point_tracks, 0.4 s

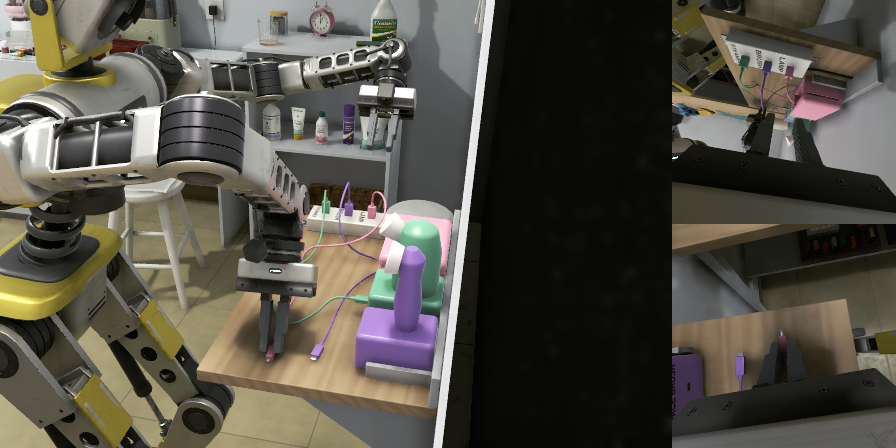R -93 174 980, -9 99 -5, -99 -8 11, 9. L 86 -156 1315, -18 91 -38, 98 11 -19, 27. Base. Camera 1438, 2 -89 -45
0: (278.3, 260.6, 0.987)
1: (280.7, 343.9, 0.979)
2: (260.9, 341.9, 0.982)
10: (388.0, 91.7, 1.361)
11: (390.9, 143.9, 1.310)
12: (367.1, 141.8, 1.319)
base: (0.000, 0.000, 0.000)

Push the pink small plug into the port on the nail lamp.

0: (278.8, 259.0, 0.987)
1: (278.2, 342.0, 0.979)
2: (264.7, 340.6, 0.982)
10: (388.0, 91.6, 1.361)
11: (390.9, 143.7, 1.310)
12: (367.1, 141.7, 1.319)
